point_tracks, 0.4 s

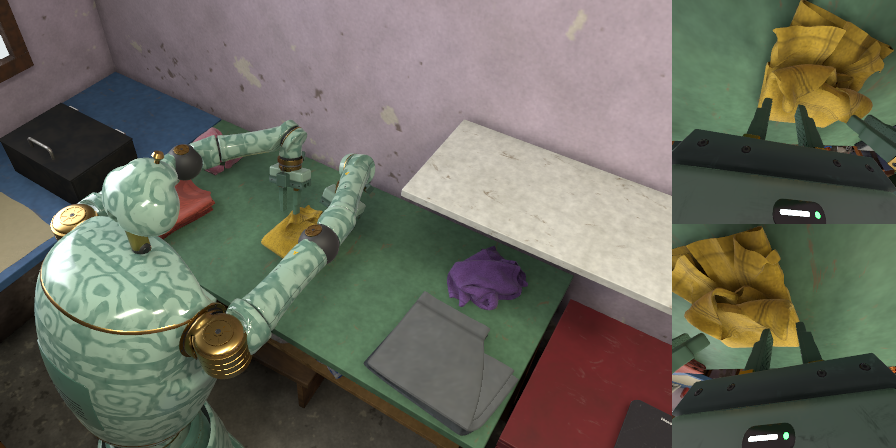R -14 21 1673, -33 78 54, 79 54 -29, 33. L -131 -45 1734, -4 92 40, 86 23 -46, 33. Base. Camera 1296, 0 -69 -72
0: (344.7, 195.6, 1.609)
1: (322.3, 225.3, 1.681)
2: (337.7, 235.8, 1.665)
10: (289.2, 166.9, 1.686)
11: (296.7, 209.2, 1.722)
12: (281.4, 205.1, 1.746)
base: (0.000, 0.000, 0.000)

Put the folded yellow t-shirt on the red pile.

0: (348.1, 187.9, 1.579)
1: (328.0, 215.4, 1.665)
2: (346.1, 227.1, 1.649)
10: (285.4, 156.5, 1.663)
11: (297.5, 197.6, 1.711)
12: (280.2, 192.7, 1.740)
